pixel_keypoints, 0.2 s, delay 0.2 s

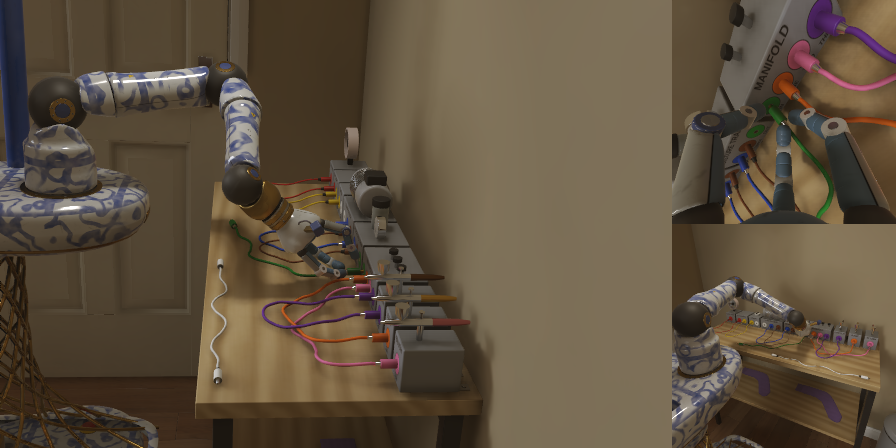R 10 81 1536, 72 61 34, -68 70 20, 23, tips 0 -32 146, 12 7 147, -10 5 146. Base. Camera 660, 6 -93 -35

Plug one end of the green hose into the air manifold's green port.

R453519507511548502497577505t500507501i503501500m495503501 B500500500
